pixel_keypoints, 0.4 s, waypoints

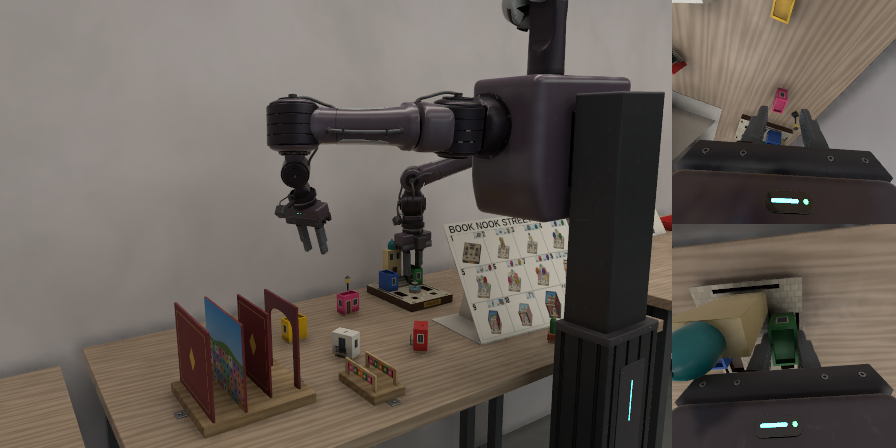R 235 143 1690, 2 98 19, 85 -12 51, 31. L -51 59 1392, 21 88 42, -79 -10 61, 42. Base. Camera 532, -2 -98 -19

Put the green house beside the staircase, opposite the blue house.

R575512500573569505578568495 B500500500
